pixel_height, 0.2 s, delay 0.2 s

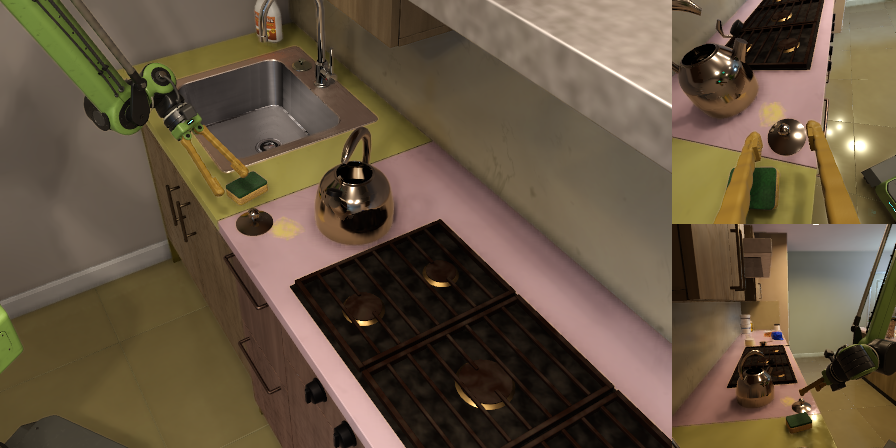R -245 965 1210, 60 67 -43, -61 5 -79, 60. Camera 1069, -1 67 74, 100 1 0

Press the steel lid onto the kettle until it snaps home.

R231182097493496500500
